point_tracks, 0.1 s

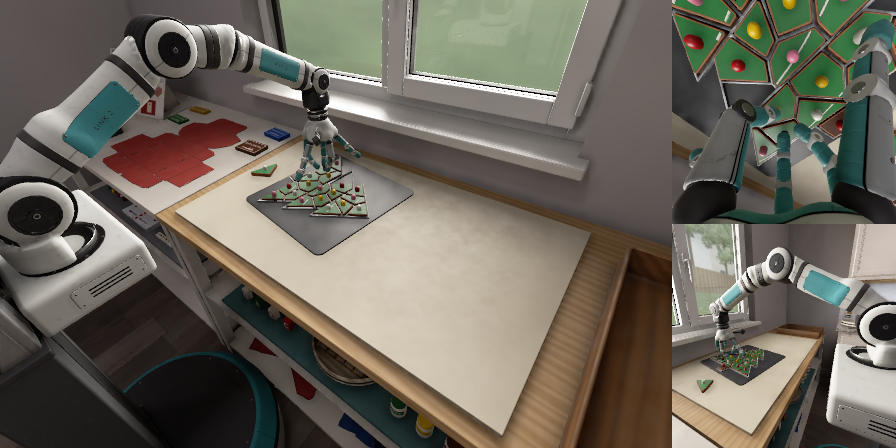R -39 -184 1086, 9 82 56, -56 -43 71, 25, tips 0 -21 147, 108 -35 134, 12 17 146, -12 16 146, -110 -36 132. Base. Camera 613, -7 -77 -63
0: (318.3, 126.8, 1.018)
1: (326.6, 166.5, 1.070)
2: (318.9, 162.1, 1.102)
3: (0.000, -0.021, 0.147)
4: (0.108, -0.035, 0.134)
5: (0.012, 0.017, 0.146)
6: (-0.012, 0.016, 0.146)
7: (-0.110, -0.036, 0.132)
base: (0.000, 0.000, 0.000)

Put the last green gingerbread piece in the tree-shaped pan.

0: (302.8, 122.9, 1.027)
1: (311.9, 162.4, 1.079)
2: (304.7, 158.1, 1.111)
4: (0.114, -0.037, 0.128)
5: (0.012, 0.017, 0.147)
7: (-0.113, -0.036, 0.129)
